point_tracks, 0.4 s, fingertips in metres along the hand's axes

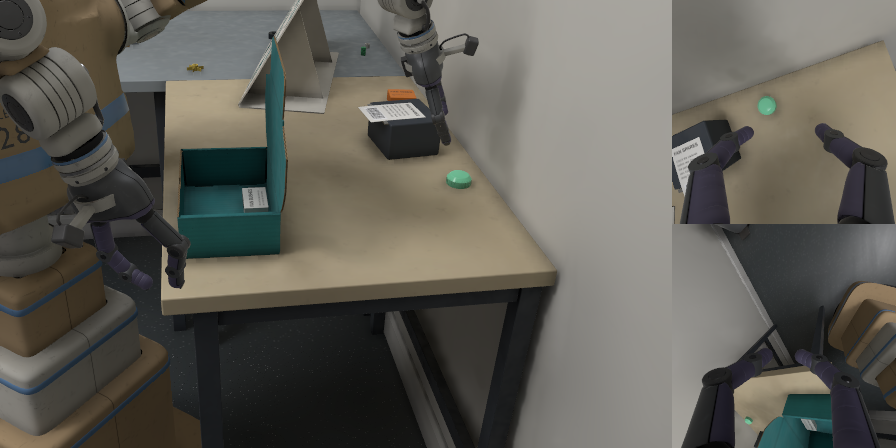R -198 59 820, 30 77 57, -91 6 40, 26, tips 0 -21 146, 0 21 147. L 182 -172 1242, 34 74 59, -7 64 -77, 72, tips 0 45 146, 0 -44 147. Base. Camera 636, 5 -85 -52
0: (105.4, 190.7, 0.752)
1: (173.9, 275.5, 0.811)
2: (140.5, 276.8, 0.829)
3 thumb: (0.000, -0.021, 0.146)
4 index: (0.000, 0.021, 0.147)
10: (424.0, 59.0, 1.172)
11: (444.2, 135.7, 1.207)
12: (441.6, 106.6, 1.277)
13 thumb: (0.000, 0.045, 0.146)
14 index: (0.000, -0.044, 0.147)
base: (0.000, 0.000, 0.000)

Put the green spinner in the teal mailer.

0: (106.3, 189.9, 0.753)
1: (174.6, 274.8, 0.811)
2: (141.2, 276.1, 0.830)
4 index: (0.000, 0.021, 0.146)
10: (439.0, 77.3, 1.246)
11: (467.0, 146.7, 1.273)
12: (453.1, 123.7, 1.349)
13 thumb: (0.000, 0.046, 0.146)
